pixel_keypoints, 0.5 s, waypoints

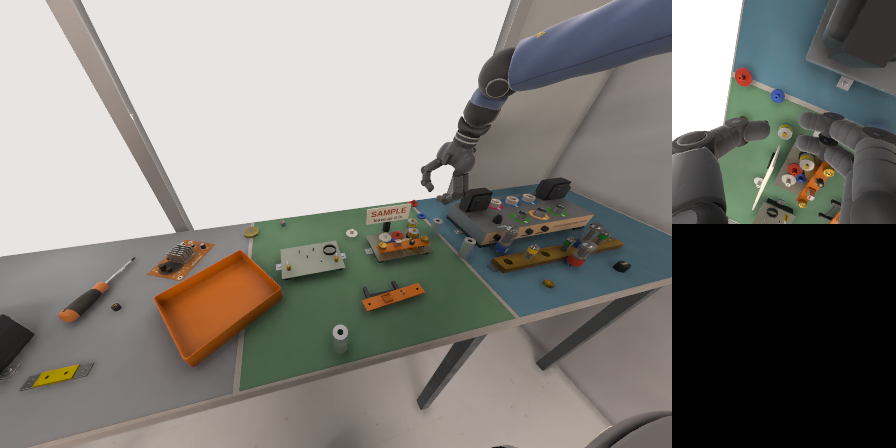R 329 -97 742, -13 71 70, 50 65 -57, 31, tips 0 -28 159, 15 26 160, -15 26 160. Base. Head -9 37. Camera 487, 0 -80 -60

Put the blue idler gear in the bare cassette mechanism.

R595422606581465580593474581t500500500i500500500m500500500
